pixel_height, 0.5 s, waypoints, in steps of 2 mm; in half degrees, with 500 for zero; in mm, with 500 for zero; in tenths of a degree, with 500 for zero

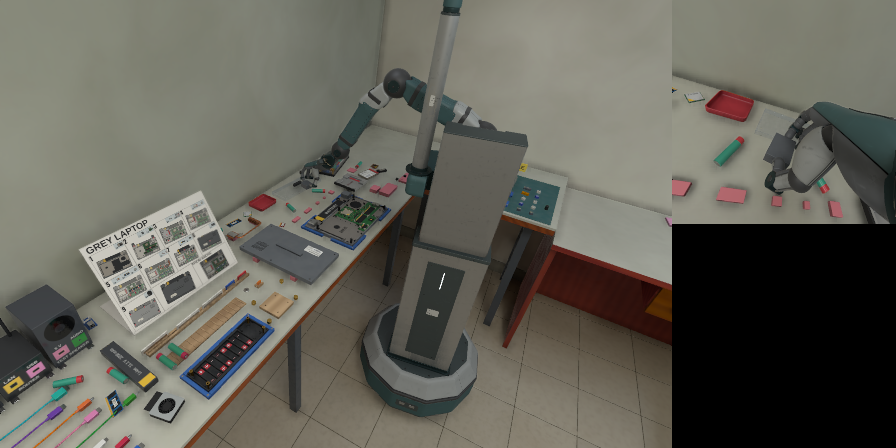R -84 840 1456, -26 94 -23, -65 0 76, 21, tips 16 22 106, 17 71 108, 7 44 63. Base. Camera 1737, 3 58 81, 100 -5 0

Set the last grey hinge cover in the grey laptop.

R311205443500475499485t500504499i501495498m500500500 B500500500
